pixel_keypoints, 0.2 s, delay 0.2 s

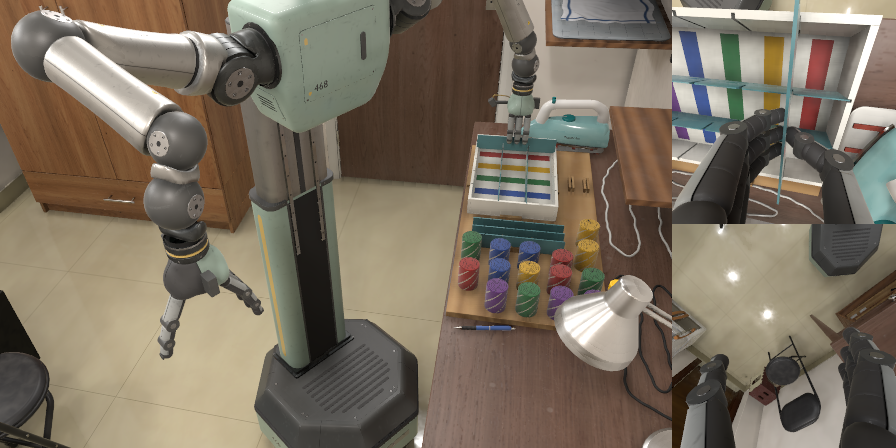R -195 152 954, 7 78 62, 76 -44 47, 126, tips 0 -75 145, 23 74 147, 0 74 147, -23 74 147. L 562 -266 1919, 4 86 51, 26 -50 83, 0, tips 0 9 144, 23 -6 147, 0 -6 147, -23 -6 146. Base. Camera 1880, -7 -79 -61

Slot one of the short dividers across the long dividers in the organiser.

R357560500 L682322500679373503679377503t500480489i500512494m500512494r500512494 B500500500
